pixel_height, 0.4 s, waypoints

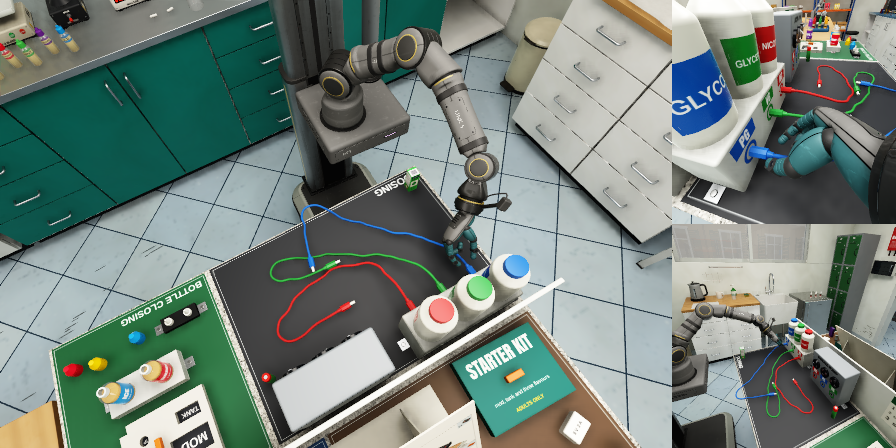R 254 830 314, 37 72 -58, -91 16 -38, 15, tips 13 20 105, 13 59 105, 6 36 62. Base. Camera 899, -6 89 45, 100 6 0

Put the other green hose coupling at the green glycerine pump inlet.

R450233105493445502499t500500500i499500500m500500499 B500500500
